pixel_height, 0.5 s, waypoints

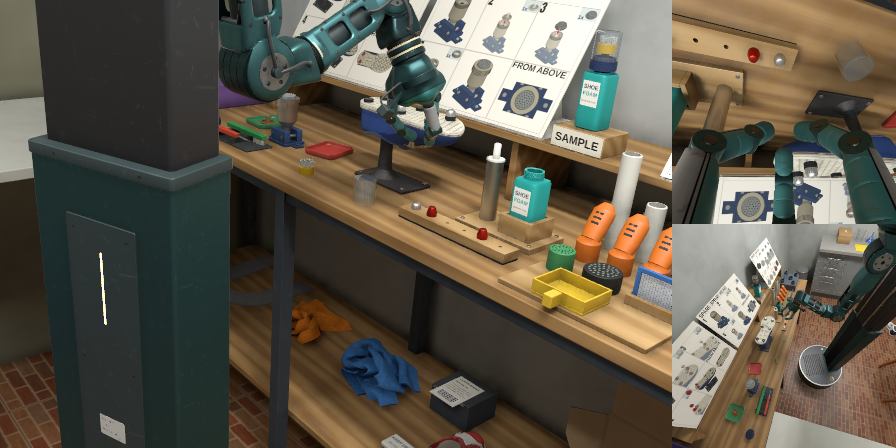R 175 336 1274, 26 87 43, -43 -29 85, 22, tips 0 -20 152, 17 10 153, -16 10 153. Base. Camera 504, 2 38 93, 100 -6 0

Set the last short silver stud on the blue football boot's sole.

R420164106441413510501t500501500i500500500m500500500 B500500500
